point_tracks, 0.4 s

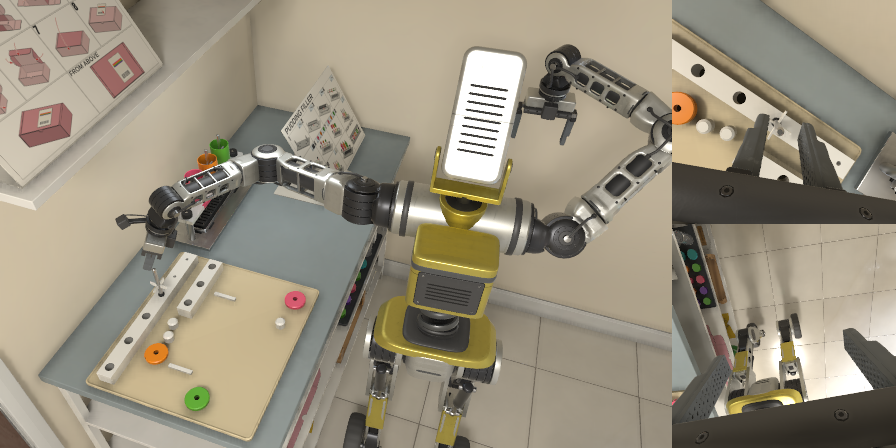R 515 -224 1440, -2 72 70, 97 17 -15, 110. L -471 91 1428, -39 67 63, -5 -70 71, 30. Base. Camera 1250, 2 -72 -70
0: (550.9, 93.6, 1.356)
1: (511.3, 131.1, 1.450)
2: (563.8, 138.8, 1.430)
10: (157.8, 227.2, 1.353)
11: (150.2, 251.7, 1.446)
12: (146.6, 266.3, 1.410)
base: (0.000, 0.000, 0.000)

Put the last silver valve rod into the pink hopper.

0: (550.9, 93.7, 1.356)
1: (511.3, 131.1, 1.449)
2: (563.8, 138.8, 1.430)
10: (157.9, 230.7, 1.360)
11: (150.3, 254.8, 1.454)
12: (146.7, 269.4, 1.418)
